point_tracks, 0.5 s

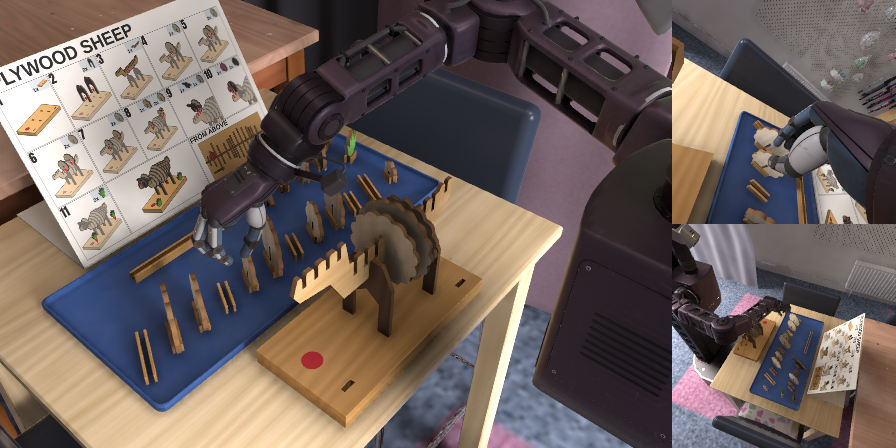R -125 36 822, -12 76 64, -87 22 -43, 14, tips 13 22 104, 18 46 104, 2 52 102, -8 34 55, -18 33 50. Base. Camera 712, 0 -76 -65
0: (232.9, 172.1, 0.746)
1: (243.6, 249.5, 0.830)
2: (217.1, 256.4, 0.815)
3: (0.013, 0.022, 0.104)
4: (0.018, 0.046, 0.104)
5: (0.002, 0.052, 0.102)
6: (-0.008, 0.034, 0.055)
7: (-0.018, 0.033, 0.050)
base: (0.000, 0.000, 0.000)

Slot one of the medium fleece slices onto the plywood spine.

0: (143.2, 209.2, 0.750)
1: (175.3, 282.4, 0.832)
2: (147.4, 289.6, 0.823)
3: (0.013, 0.023, 0.104)
4: (0.018, 0.045, 0.103)
5: (0.002, 0.052, 0.103)
6: (-0.008, 0.034, 0.056)
